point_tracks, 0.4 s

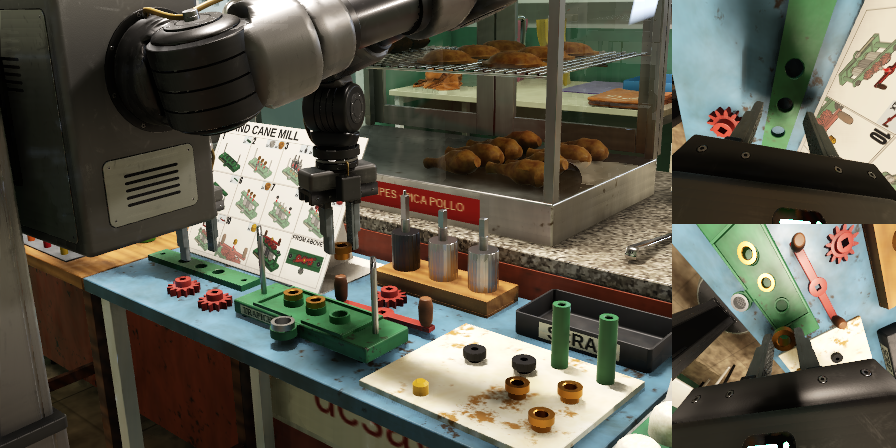R 8 29 1229, 5 96 29, 89 -17 41, 29. L -272 51 1598, 5 95 30, 68 -25 69, 57. Base. Camera 557, -5 -95 -30
0: (336.1, 165.6, 1.194)
1: (325.5, 245.2, 1.219)
2: (354.2, 239.4, 1.240)
10: (192.1, 190.3, 1.562)
11: (213.3, 243.5, 1.625)
12: (182.5, 254.0, 1.571)
base: (0.000, 0.000, 0.000)

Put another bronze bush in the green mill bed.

0: (333.1, 212.4, 1.228)
1: (330.7, 286.7, 1.260)
2: (343.2, 284.1, 1.268)
10: (192.2, 190.3, 1.562)
11: (213.4, 243.4, 1.624)
12: (182.6, 253.9, 1.571)
